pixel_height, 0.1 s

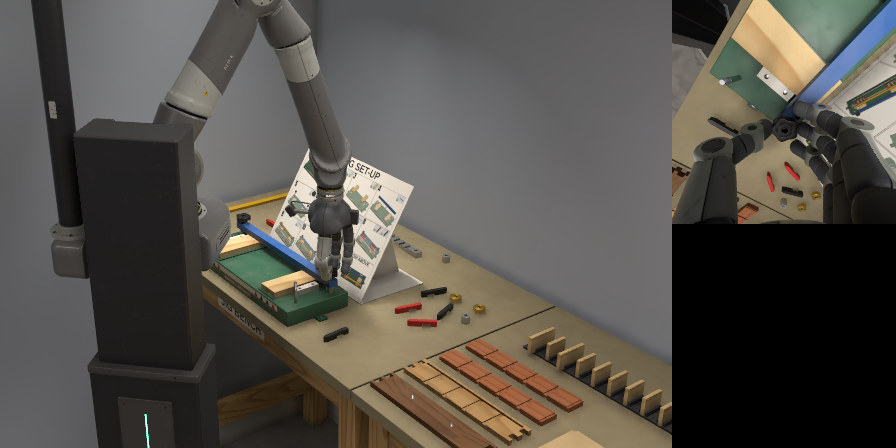R -9 953 1905, 0 100 1, 27 -1 96, 31, tips 0 -27 176, 30 20 177, 0 27 178, -30 21 177. Base. Camera 1053, 0 40 91, 100 0 0

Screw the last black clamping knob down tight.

R329268099499553500485t500507498i500501500m500492498r500501500 B500500500
